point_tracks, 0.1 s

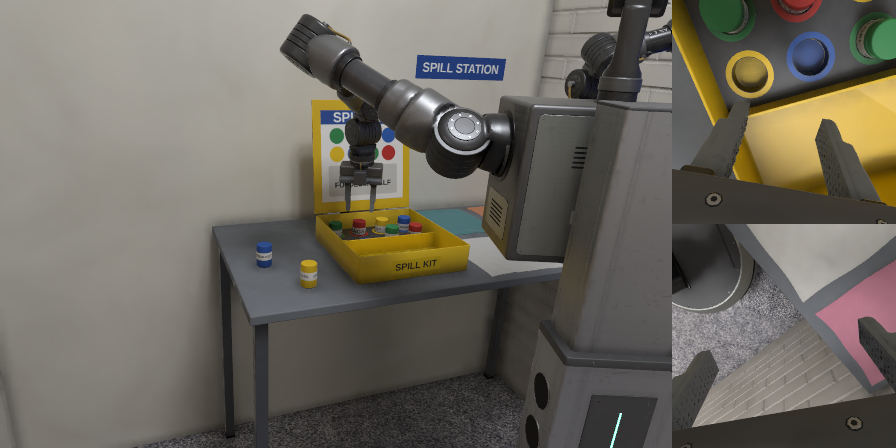R 596 -140 1267, -4 94 33, 11 -32 94, 110. L 65 -48 1356, -2 90 43, 99 7 -12, 53. Base. Camera 1340, 4 -94 -33
0: (578.1, 120.5, 1.228)
1: (577.7, 174.0, 1.206)
2: (560.6, 162.9, 1.328)
10: (360.8, 163.3, 1.304)
11: (372.4, 206.2, 1.352)
12: (345.7, 204.3, 1.360)
base: (0.000, 0.000, 0.000)

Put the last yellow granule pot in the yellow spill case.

0: (578.3, 120.5, 1.227)
1: (577.9, 174.0, 1.206)
2: (560.8, 162.9, 1.328)
10: (344.9, 164.5, 1.277)
11: (356.9, 208.3, 1.325)
12: (329.6, 206.7, 1.330)
